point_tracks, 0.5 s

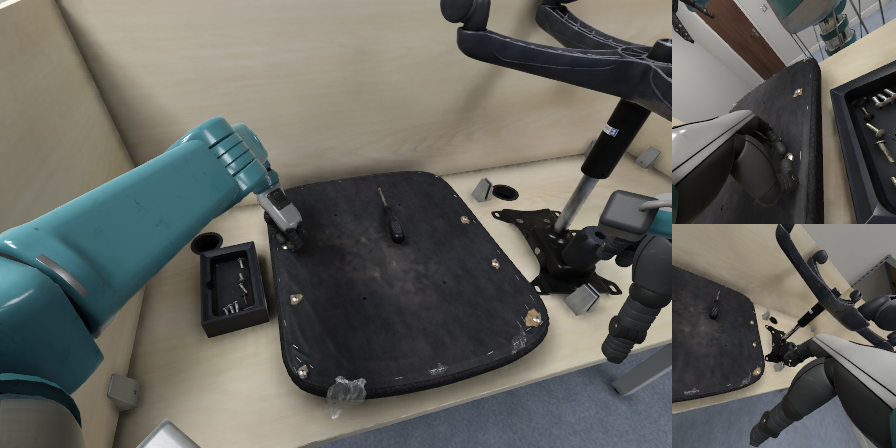R 253 63 299, 0 73 69, 51 -59 62, 96, tips 15 -12 123, 21 106 124, 4 106 125. L -103 51 720, 4 75 66, -76 -41 51, 2, tips 18 -34 106, 19 -58 108, 6 -45 62. Camera 596, 0 -73 -69
0: (721.1, 186.2, 0.216)
1: (615.9, 345.5, 0.262)
2: (613.8, 251.7, 0.335)
3: (0.015, -0.012, 0.123)
4: (0.021, 0.106, 0.124)
5: (0.004, 0.106, 0.125)
10: (279.2, 202.9, 0.640)
11: (284.3, 244.0, 0.726)
12: (291.2, 248.5, 0.714)
13: (0.018, -0.034, 0.106)
14: (0.019, -0.058, 0.108)
15: (0.006, -0.045, 0.062)

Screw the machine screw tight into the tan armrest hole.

0: (720.9, 186.4, 0.216)
1: (615.8, 345.6, 0.262)
2: (613.7, 251.9, 0.335)
10: (279.1, 203.2, 0.641)
11: (283.2, 243.6, 0.728)
12: (292.2, 249.4, 0.713)
13: (0.018, -0.029, 0.106)
14: (0.019, -0.062, 0.108)
